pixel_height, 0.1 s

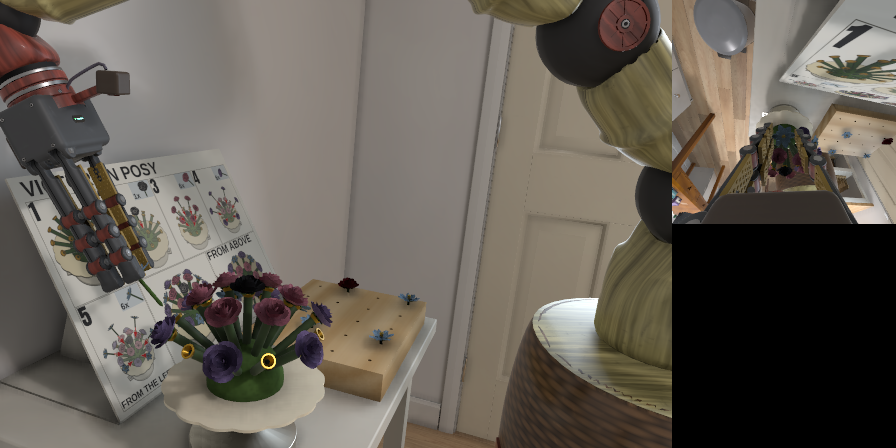R -209 195 543, 47 88 -5, 10 1 99, 34. Base. Camera 390, 2 25 97, 100 -7 0

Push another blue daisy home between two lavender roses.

R130262193500500498497 B500500500
